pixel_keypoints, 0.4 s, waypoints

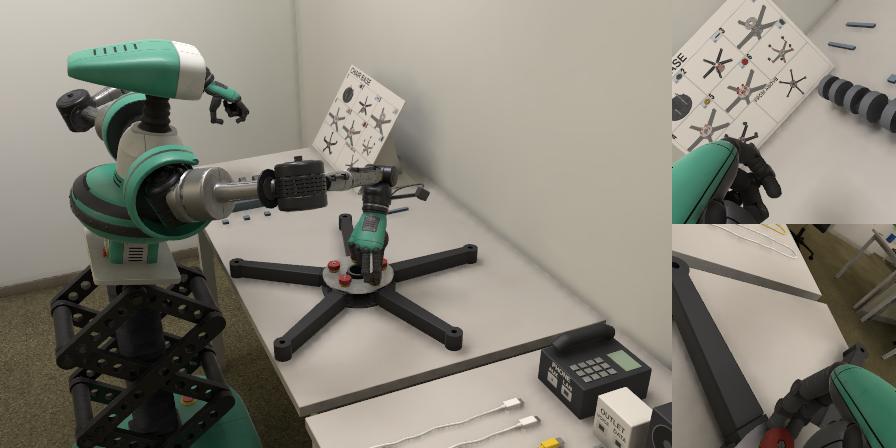R 90 112 1705, 5 88 47, -32 46 -83, 20, tips 14 30 124, 24 64 125, 5 66 125, -10 43 56, -22 42 51. L -315 -296 2258, 4 88 47, -99 9 -8, 21, tips 17 -22 107, 17 -72 108, 7 -44 75, -9 -40 66, -22 -39 60. Base. Camera 954, -3 -89 -46

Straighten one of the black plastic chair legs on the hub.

R537503500541565501536581498t500497500i500504500m500503500r500500500l501500500 L390293500387351500401350500t499499500i500501500m500500499r500501500l500500499 B500500500
